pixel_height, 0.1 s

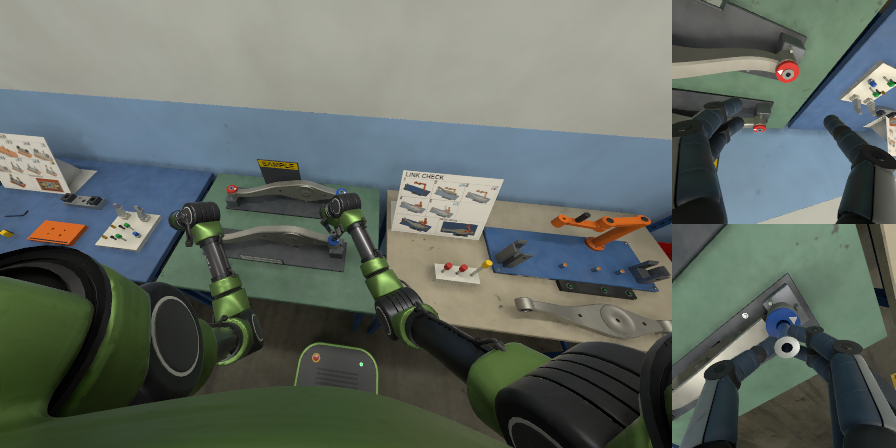R -11 787 471, 6 100 -4, 79 -7 -61, 9, tips 0 -13 144, 12 13 146, -12 13 145. L -509 694 451, -27 86 42, -96 -21 -18, 89, tips 0 54 145, 12 -53 147, -12 -52 146. Base. Camera 956, 0 84 55, 100 0 0

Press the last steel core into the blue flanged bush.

R332233161500500500491t500512495i500490496m500490496 L197224261500500500501t500500500i500500500m500500500 B500500500
